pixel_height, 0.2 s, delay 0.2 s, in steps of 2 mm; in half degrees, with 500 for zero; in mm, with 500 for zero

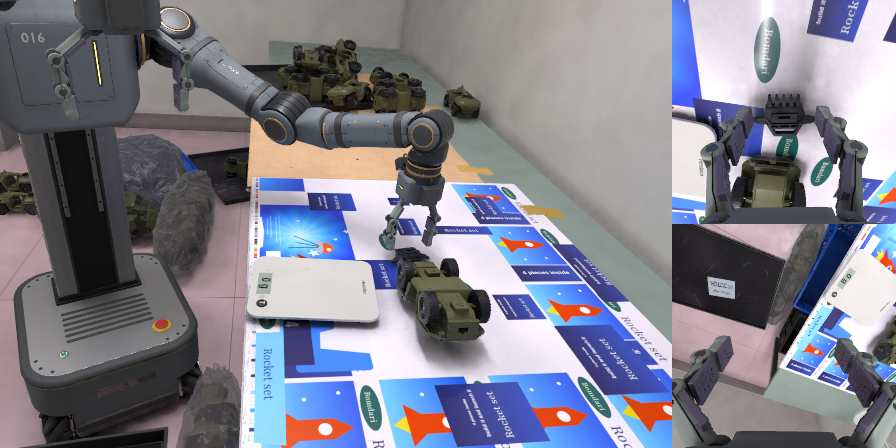R -222 198 557, 0 100 0, 85 0 53, 106. L 192 508 831, -1 100 0, 95 1 31, 70. Camera 1171, 4 50 86, 100 -9 0

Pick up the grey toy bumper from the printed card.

R129112487500500500500 L406248321500500500500
